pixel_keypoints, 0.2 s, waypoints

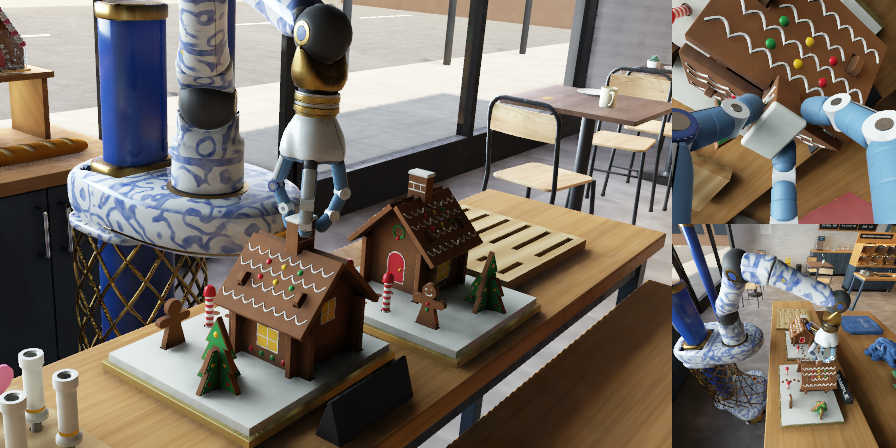R -40 -2 1086, -9 95 29, 85 23 -47, 28, tips 0 -24 147, 18 11 146, -18 10 146. Base. Camera 573, 6 -94 -33

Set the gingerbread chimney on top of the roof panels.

R477366500450488504490504497t500493500i508504500m491505501 B500500500
